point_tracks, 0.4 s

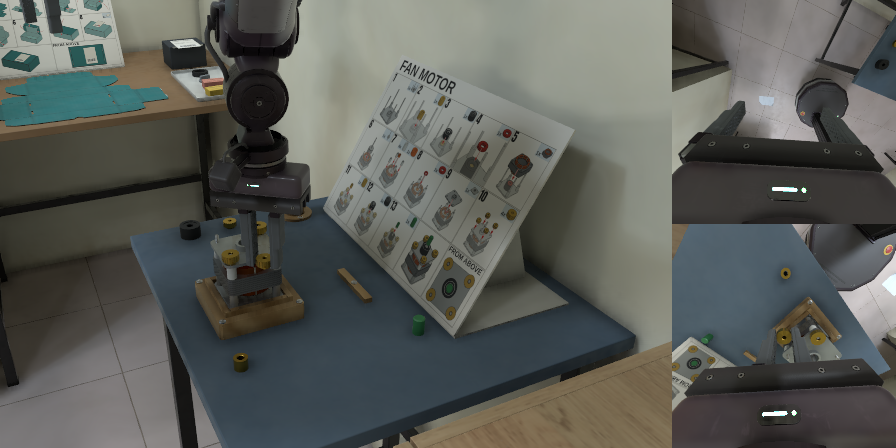R -89 40 862, 0 89 46, -97 -10 20, 21. L -515 -356 1213, 0 89 45, 66 34 -67, 110. Base. Camera 546, 0 -89 -46
0: (258.3, 165.7, 0.807)
1: (278.9, 256.8, 0.858)
2: (247.8, 253.1, 0.866)
10: (27.4, -53.8, 1.158)
11: (55.4, 25.3, 1.169)
12: (27.9, 14.4, 1.256)
base: (0.000, 0.000, 0.000)

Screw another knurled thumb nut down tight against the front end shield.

0: (266.2, 138.0, 0.838)
1: (278.3, 226.4, 0.892)
2: (262.7, 225.7, 0.893)
10: (27.4, -54.0, 1.159)
11: (55.4, 25.0, 1.169)
12: (28.0, 14.3, 1.257)
